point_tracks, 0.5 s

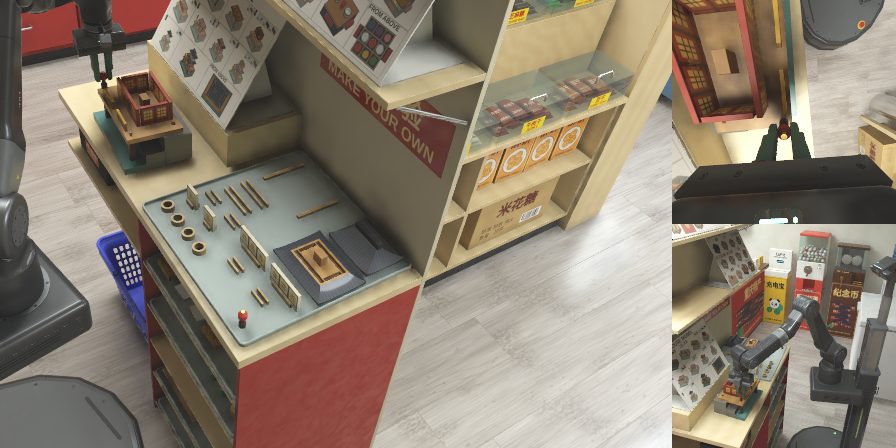R -565 -362 1767, -13 71 69, -86 27 -43, 17. Base. Camera 1179, 12 -71 -69
0: (97.2, 29.6, 1.684)
1: (109.7, 72.6, 1.775)
2: (94.3, 75.3, 1.759)
base: (0.000, 0.000, 0.000)

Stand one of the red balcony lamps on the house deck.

0: (97.7, 33.4, 1.691)
1: (106.6, 76.6, 1.778)
2: (98.4, 78.1, 1.770)
